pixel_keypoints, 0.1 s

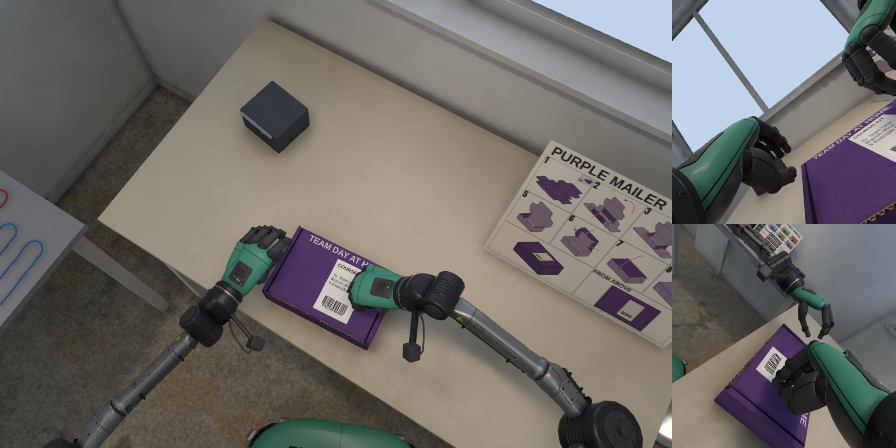R 54 157 1096, -9 32 94, -94 -33 2, 0, tips 14 43 119, 24 46 124, 4 48 124, -12 50 122, -28 53 109. L -111 48 1130, 43 -34 84, -38 78 51, 21, tips 15 -29 124, 21 -65 126, 4 -65 126, -13 -65 122, -28 -67 109. Base. Camera 1197, -1 -36 -93

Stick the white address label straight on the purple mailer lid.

R519612516515632514506627514t502508497i497495499m501497499l500500500 L425589514452564514460539511t500500500i500500500m500500500r500500500 B500500500
